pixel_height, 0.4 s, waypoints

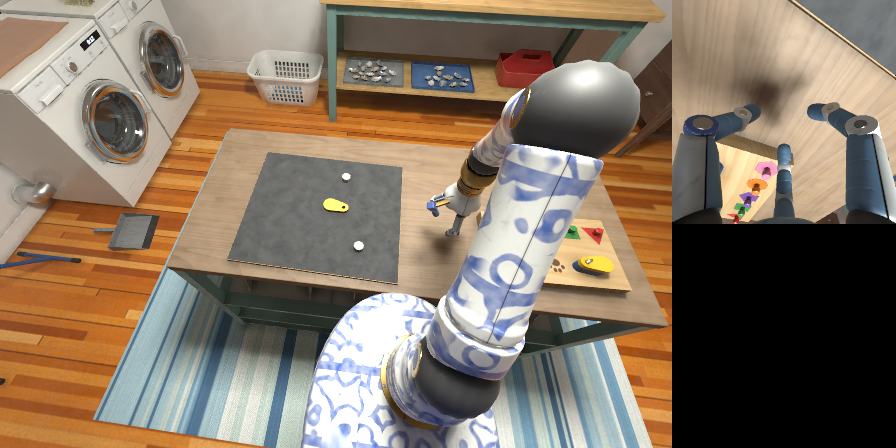R 319 685 428, 2 100 1, 18 -1 98, 60, tips 0 -38 146, 33 19 146, -32 19 147. Base. Camera 778, 0 85 52, 100 0 0

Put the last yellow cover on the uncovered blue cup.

R395209077500480501500t500500500i500500500m500500500 B500500500
